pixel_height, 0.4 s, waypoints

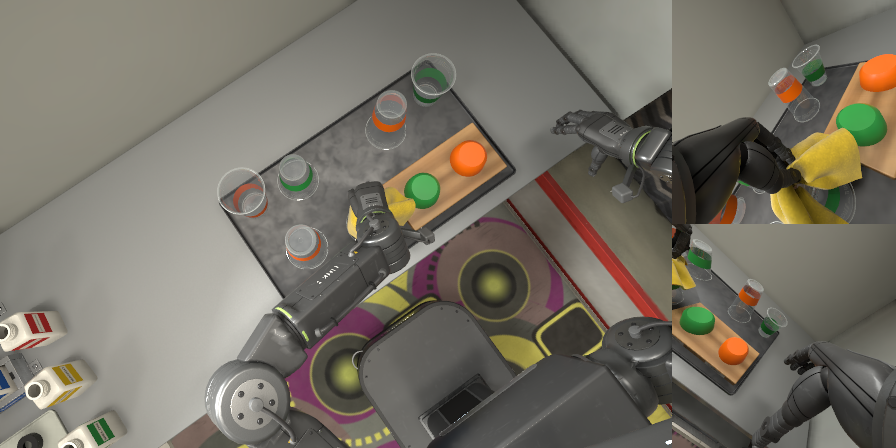R 407 816 265, 0 100 0, -57 0 82, 81, tips 13 -10 103, 18 89 104, 3 90 105, -11 90 102, -24 88 86. L 52 894 180, 0 100 0, 18 0 -98, 4, tips 15 -26 105, 19 -43 106, 3 -43 106, -10 -38 102, -24 -74 92. Base. Camera 1025, -2 99 16, 100 2 0

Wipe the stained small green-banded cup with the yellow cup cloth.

R574149208500500500500 L365214130500500500496t500473489i496516493m501507496r500500500l500499499 B500500500
